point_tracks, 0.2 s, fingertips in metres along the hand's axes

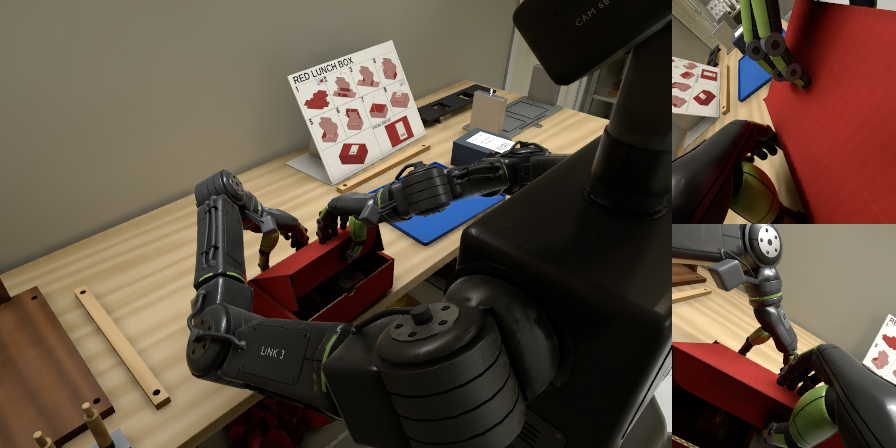R -1 40 894, -28 75 59, -69 -59 42, 44, tips 15 15 125, 21 73 126, 4 76 125, -13 75 122, -27 72 109. L -103 72 983, 2 82 57, -71 42 -57, 79, tips 15 1 125, 21 -93 125, 4 -94 125, -12 -95 121, -27 -92 108. Base. Camera 1482, -3 -81 -58
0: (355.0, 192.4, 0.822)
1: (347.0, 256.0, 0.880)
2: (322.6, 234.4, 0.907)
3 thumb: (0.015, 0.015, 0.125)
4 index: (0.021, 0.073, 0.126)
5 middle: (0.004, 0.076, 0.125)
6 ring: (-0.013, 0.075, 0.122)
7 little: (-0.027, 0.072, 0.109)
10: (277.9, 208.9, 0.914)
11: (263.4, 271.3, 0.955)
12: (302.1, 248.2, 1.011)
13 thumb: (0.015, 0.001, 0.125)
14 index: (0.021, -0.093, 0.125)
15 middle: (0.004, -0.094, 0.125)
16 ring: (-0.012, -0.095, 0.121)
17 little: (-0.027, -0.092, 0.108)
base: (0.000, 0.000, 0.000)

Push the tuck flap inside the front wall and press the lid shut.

0: (359.4, 201.4, 0.822)
1: (346.7, 260.8, 0.885)
2: (327.2, 242.4, 0.906)
3 thumb: (0.015, 0.017, 0.124)
4 index: (0.021, 0.074, 0.125)
5 middle: (0.004, 0.075, 0.125)
6 ring: (-0.013, 0.074, 0.122)
7 little: (-0.027, 0.071, 0.109)
10: (278.3, 209.3, 0.914)
11: (263.7, 271.5, 0.955)
12: (302.5, 248.7, 1.011)
14 index: (0.023, -0.093, 0.125)
15 middle: (0.004, -0.095, 0.126)
17 little: (-0.028, -0.095, 0.106)
